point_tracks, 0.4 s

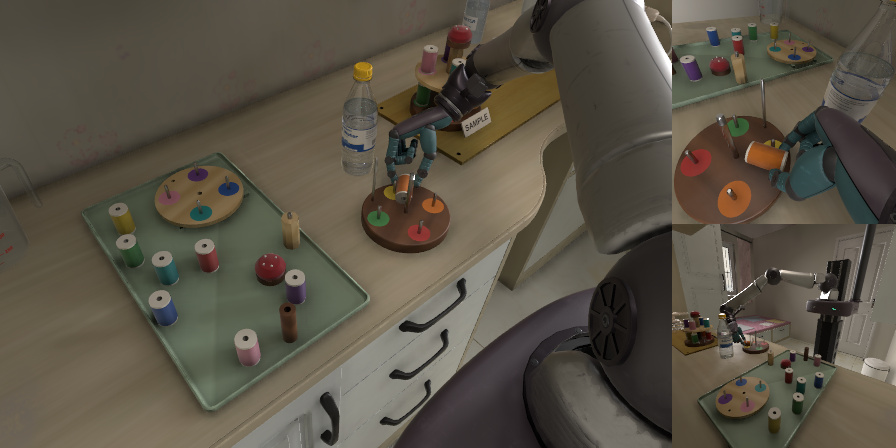R 126 -82 877, -10 96 25, -99 -13 10, 11, tips 15 29 124, 15 65 125, 6 44 68, -10 40 60, -21 40 54. Base. Camera 613, 2 -69 -72
0: (414.0, 110.4, 0.847)
1: (413.2, 179.0, 0.875)
2: (396.2, 177.0, 0.878)
3: (0.015, 0.029, 0.124)
4: (0.015, 0.065, 0.125)
5: (0.006, 0.044, 0.068)
6: (-0.010, 0.040, 0.060)
7: (-0.021, 0.040, 0.054)
base: (0.000, 0.000, 0.000)

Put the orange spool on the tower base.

0: (416.9, 103.0, 0.833)
1: (412.4, 172.1, 0.867)
2: (401.3, 170.8, 0.869)
3: (0.016, 0.045, 0.119)
4: (0.018, 0.049, 0.120)
5: (0.006, 0.044, 0.063)
6: (-0.010, 0.041, 0.057)
7: (-0.021, 0.041, 0.052)
